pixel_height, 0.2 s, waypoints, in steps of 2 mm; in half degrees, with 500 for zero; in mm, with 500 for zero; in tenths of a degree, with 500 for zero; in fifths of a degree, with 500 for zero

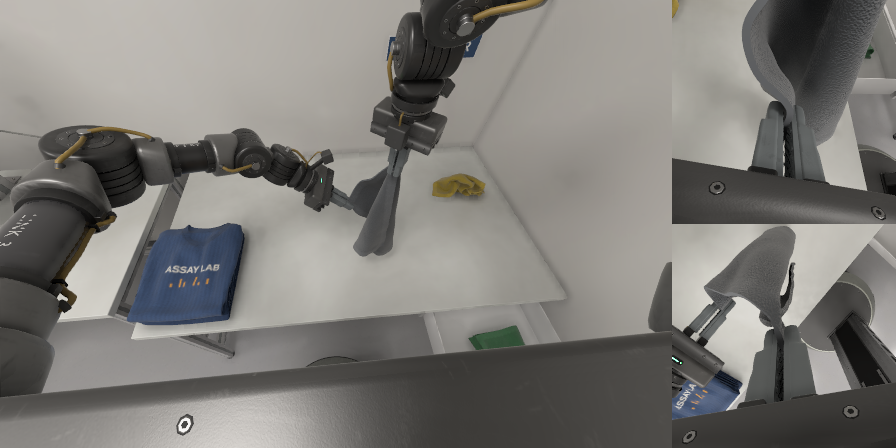R 119 338 372, 0 100 0, 81 0 -59, 3. L 35 513 426, 80 60 -6, -11 5 -99, 4. Base. Head -5 55. Camera 1572, 0 82 57, 100 0 0

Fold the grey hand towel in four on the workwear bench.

R396166617503480500498 L344199536502498507502 E501500
